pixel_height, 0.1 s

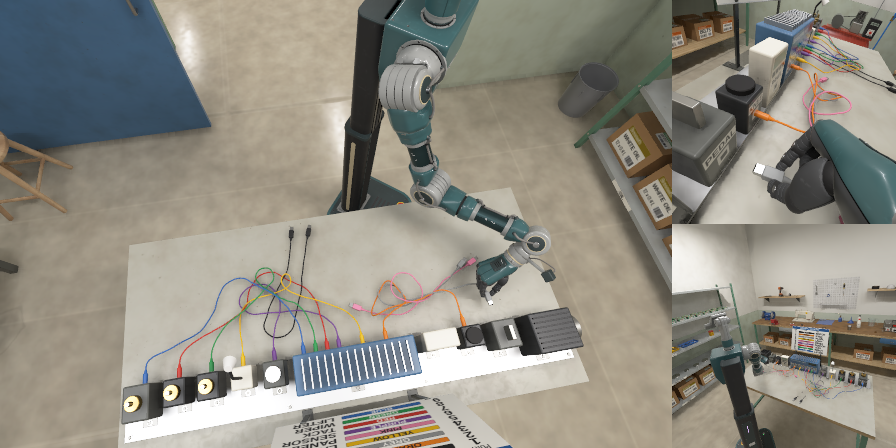R 472 1082 224, 8 92 -39, -98 0 -19, 5, tips 17 31 125, 16 57 126, 7 45 62, -10 43 56, -22 42 51. Base. Camera 1142, 1 92 39, 100 -1 0

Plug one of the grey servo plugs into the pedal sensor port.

R486295054500500500495t501511497i502488496r500500500l500500500 B500500500
